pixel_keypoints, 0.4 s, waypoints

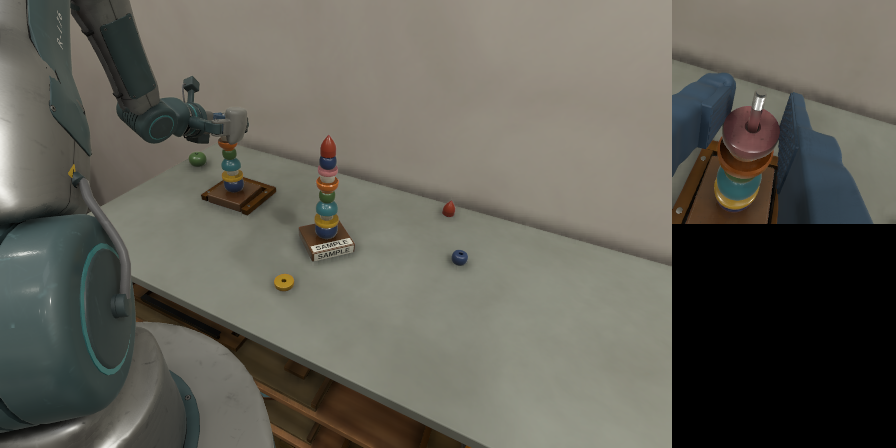R -240 -236 905, 39 -17 91, 90 29 -33, 37. Base. Camera 1352, 4 -80 -60

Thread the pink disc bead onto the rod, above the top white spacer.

R363346501386347505413357498
